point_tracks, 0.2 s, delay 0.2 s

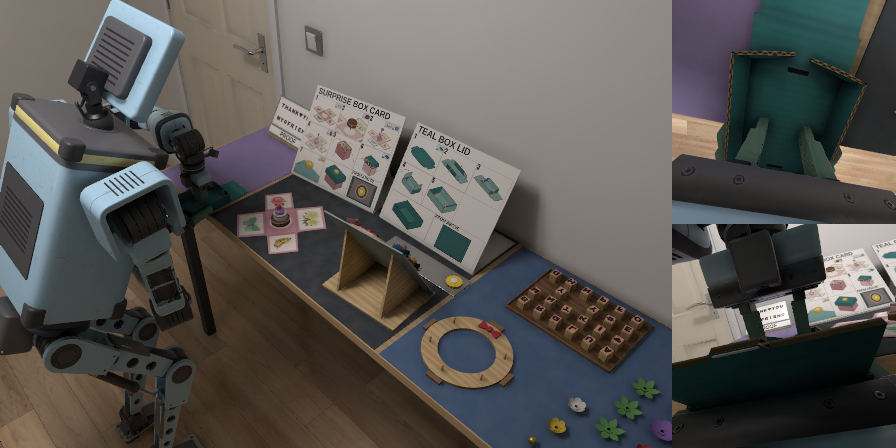R -429 -70 1883, 72 -57 40, 68 44 -58, 110. L -419 -71 1890, 4 78 62, 65 45 -61, 39. Base. Camera 1917, -3 -79 -62
0: (164.9, 222.8, 1.835)
1: (185.7, 191.9, 1.921)
2: (208.6, 209.6, 1.845)
10: (193.6, 167.9, 1.816)
11: (205.6, 204.3, 1.872)
12: (195.7, 196.1, 1.908)
base: (0.000, 0.000, 0.000)

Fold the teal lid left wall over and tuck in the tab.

0: (166.8, 216.8, 1.831)
1: (189.1, 190.2, 1.927)
2: (211.9, 207.9, 1.851)
10: (193.7, 170.2, 1.820)
11: (205.3, 206.6, 1.876)
12: (195.4, 198.3, 1.913)
